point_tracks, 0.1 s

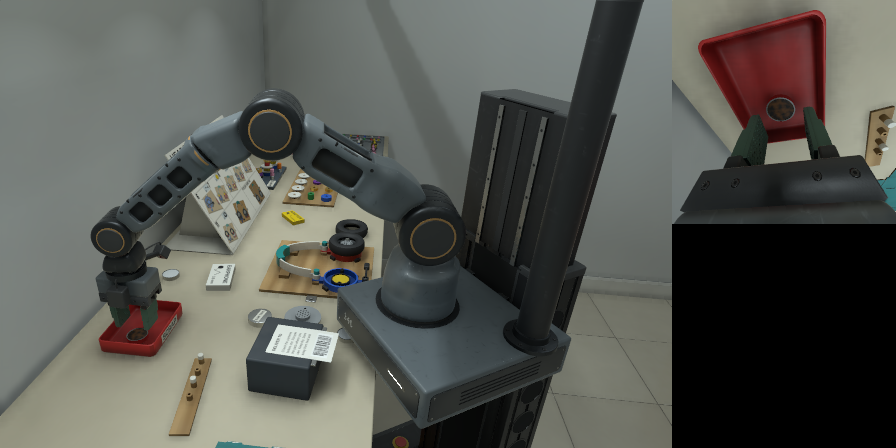R -385 181 908, -2 90 44, 99 8 -11, 46. Base. Camera 621, 3 -90 -44
0: (124.5, 263.4, 0.855)
1: (119.1, 315.0, 0.912)
2: (151.6, 318.6, 0.905)
base: (0.000, 0.000, 0.000)

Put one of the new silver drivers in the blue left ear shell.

0: (138.9, 245.9, 0.846)
1: (133.2, 297.5, 0.907)
2: (165.1, 304.3, 0.891)
